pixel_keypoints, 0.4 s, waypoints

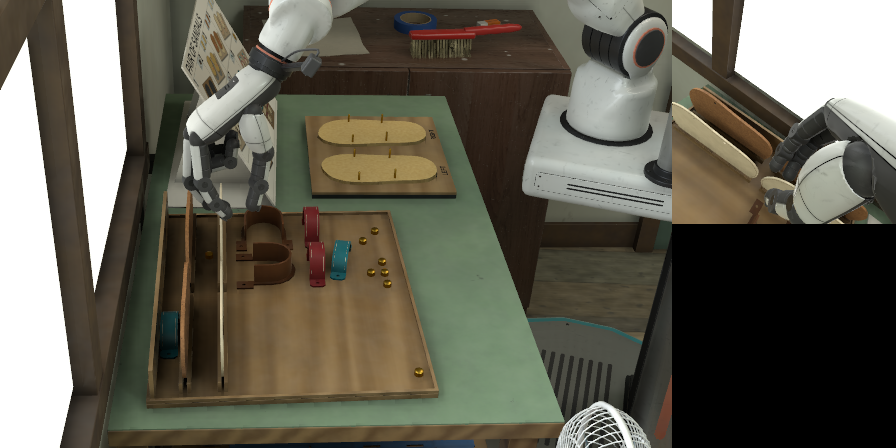R -143 -32 1449, 12 91 39, -97 20 -16, 21, tips 21 45 177, 33 87 178, 9 87 178, -14 57 94, -30 55 85. Base. Camera 923, 4 -84 -54

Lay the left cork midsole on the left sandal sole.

R344421425363553412333554414t500500500i500500500m500500500r500500500l500500500
